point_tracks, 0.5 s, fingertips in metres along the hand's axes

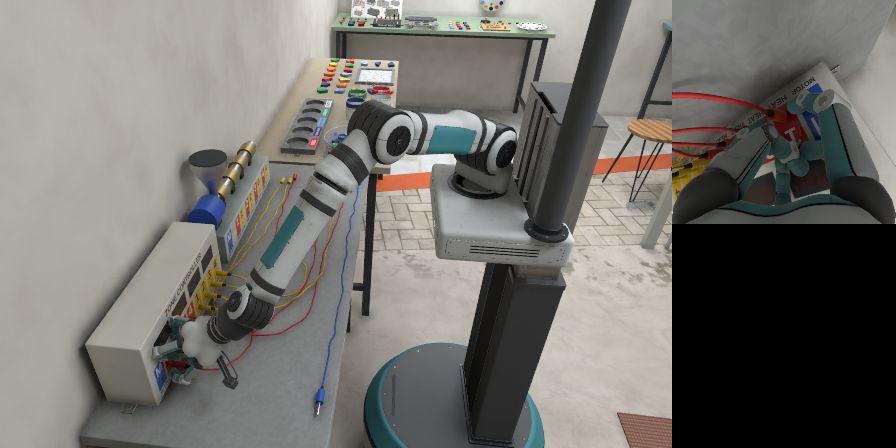R -335 289 1036, -71 53 47, -70 -64 -32, 38, tips 0 28 100, 22 -11 144, 16 21 107, -17 21 107, -24 -12 141. Base. Camera 872, 0 -83 -56
0: (209.0, 336.2, 0.979)
1: (186.6, 367.8, 1.045)
2: (164.5, 352.7, 1.027)
3 thumb: (0.000, 0.028, 0.100)
4 index: (0.022, -0.011, 0.144)
5 middle: (0.016, 0.021, 0.107)
6 ring: (-0.017, 0.021, 0.107)
7 little: (-0.024, -0.012, 0.141)
base: (0.000, 0.000, 0.000)

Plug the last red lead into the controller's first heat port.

0: (211.9, 336.9, 0.982)
1: (189.8, 368.5, 1.049)
2: (167.6, 353.3, 1.030)
5 middle: (0.016, 0.021, 0.108)
6 ring: (-0.016, 0.022, 0.108)
7 little: (-0.020, -0.013, 0.144)
base: (0.000, 0.000, -0.001)
